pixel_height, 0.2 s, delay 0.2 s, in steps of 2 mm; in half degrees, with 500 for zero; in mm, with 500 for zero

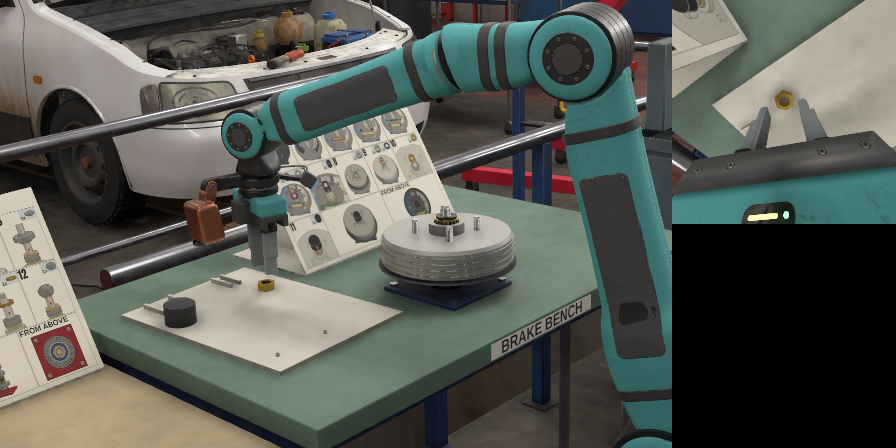R -151 612 1749, 0 100 0, 49 0 -87, 40. Camera 1466, -2 30 95, 100 5 0

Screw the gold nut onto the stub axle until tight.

R263266424500500500500
